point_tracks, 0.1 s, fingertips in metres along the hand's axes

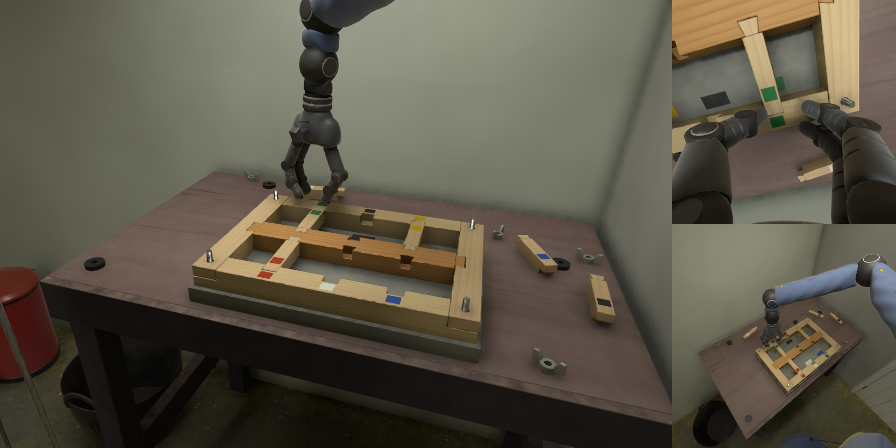R -48 -73 1013, -6 90 44, -82 -29 49, 43, tips 0 -33 177, 15 32 178, -15 32 178. Base. Camera 499, 3 -89 -45
0: (315.2, 136.0, 0.960)
1: (324.8, 193.4, 0.997)
2: (301.8, 186.2, 1.028)
3 thumb: (0.000, -0.033, 0.177)
4 index: (0.015, 0.032, 0.178)
5 middle: (-0.015, 0.032, 0.178)
base: (0.000, 0.000, 0.000)

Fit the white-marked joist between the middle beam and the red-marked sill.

0: (316.0, 131.1, 0.989)
1: (324.3, 187.6, 1.023)
2: (305.1, 179.7, 1.061)
